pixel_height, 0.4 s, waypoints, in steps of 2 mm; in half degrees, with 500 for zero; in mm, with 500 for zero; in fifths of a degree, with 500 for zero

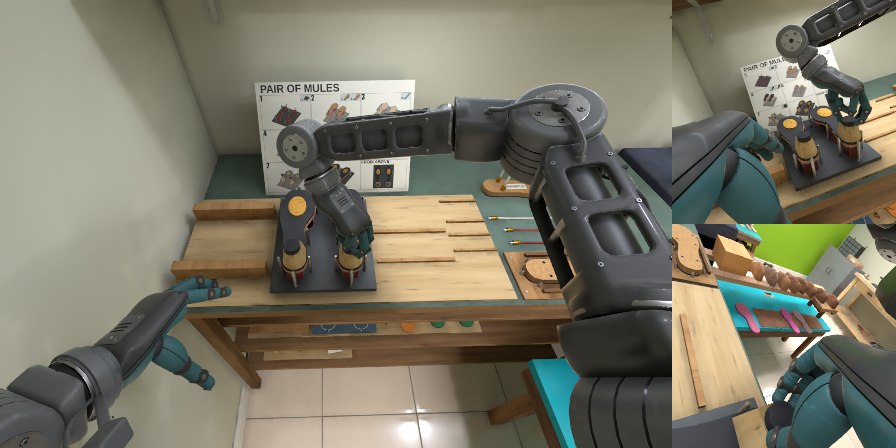R 32 505 371, 3 100 -1, 69 -3 -73, 24, tips 14 26 124, 24 64 125, 5 67 125, -10 41 59. L -165 415 152, 37 91 18, 2 18 -98, 96, tips 15 12 123, 21 -106 124, 4 -106 125, -13 -107 122. Head -46 50. Camera 1522, 0 77 64, 100 0 0

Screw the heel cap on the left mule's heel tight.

R352242509499543500484t506542479i497481493m501479490r500501498 L213333553 E501500
